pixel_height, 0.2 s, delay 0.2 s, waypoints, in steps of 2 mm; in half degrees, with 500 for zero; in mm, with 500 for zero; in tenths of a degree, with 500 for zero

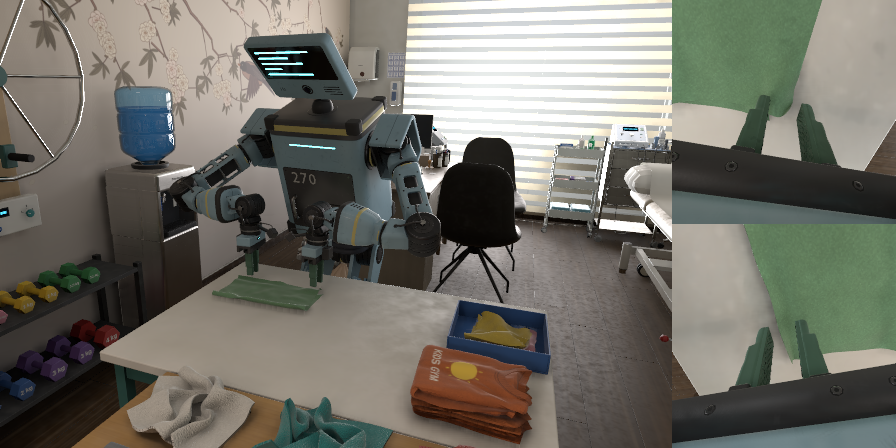R -257 580 1438, 1 100 -4, -29 -3 -96, 24. L -51 582 1363, -2 100 0, 41 1 91, 29. Base. Camera 1420, 0 28 96, 100 -2 0

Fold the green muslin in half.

R252270418500500500500 L315281417
